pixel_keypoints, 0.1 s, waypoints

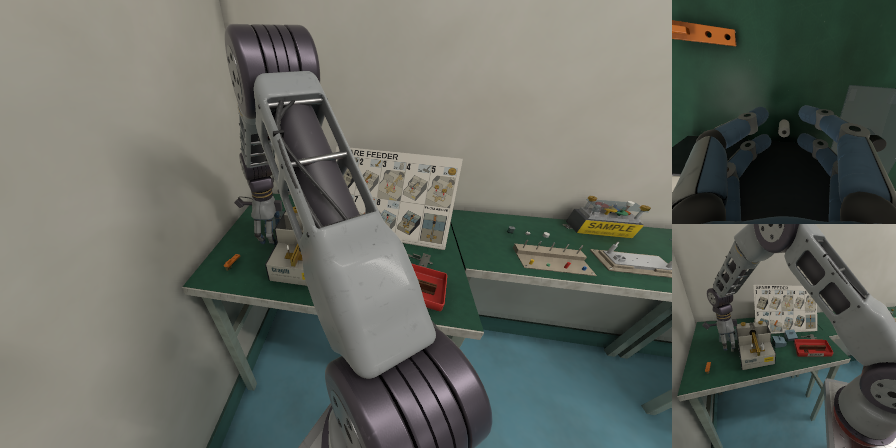R -219 38 852, 0 80 60, 7 -60 80, 33, tips 18 -25 147, 18 25 147, -18 24 147, -18 -24 147. Base. Head -50 37. Camera 1388, 0 -80 -60

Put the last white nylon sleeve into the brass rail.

R428476510433526518436515502t500509500i500490500m500491500r500509500 B500500500 E504501
